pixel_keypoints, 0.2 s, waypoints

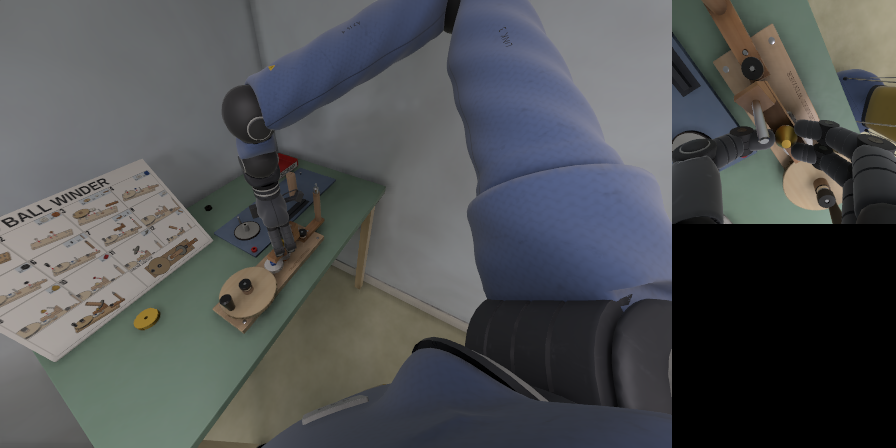R -159 56 645, 0 72 69, 45 62 -64, 20, tips 0 -22 158, 15 21 160, -15 20 160. Base. Camera 577, 0 -71 -70

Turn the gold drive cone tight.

R435481497436524487451530509t500500500i500500500m500501500 B500500500
